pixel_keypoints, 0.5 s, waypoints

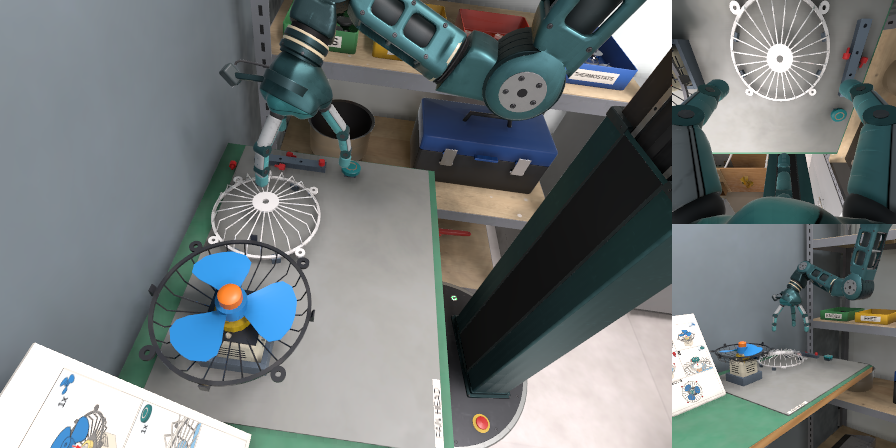R -64 -114 606, -8 63 77, 60 -59 54, 138, tips 0 -77 153, 67 39 152, -67 39 153. Base. Camera 578, 8 -63 -77

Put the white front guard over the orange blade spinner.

R458291502423432502487359501t500500500i500500501m500500500 B552500501
